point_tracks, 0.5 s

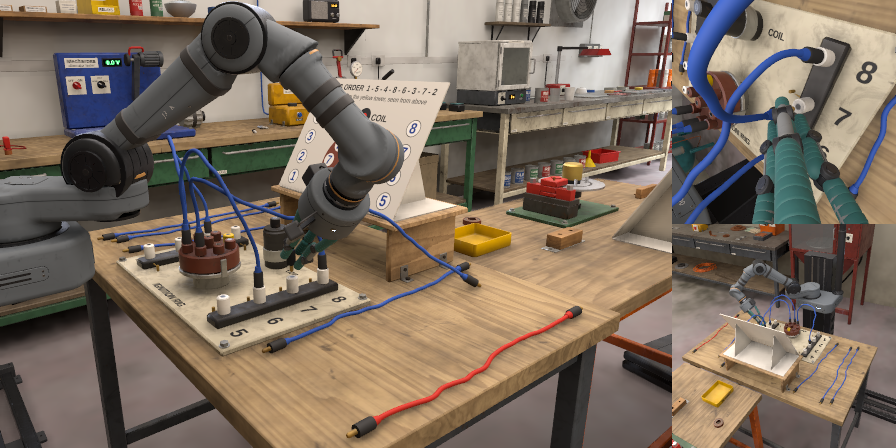R -72 55 994, -41 52 75, 91 25 33, 20. Base. Camera 446, -1 -96 -29
0: (320.8, 218.8, 0.904)
1: (284.3, 251.4, 0.987)
2: (305.0, 256.4, 1.000)
base: (0.000, 0.000, 0.000)

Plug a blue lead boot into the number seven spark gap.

0: (320.7, 227.1, 0.907)
1: (289.5, 260.1, 0.994)
2: (299.9, 262.6, 1.001)
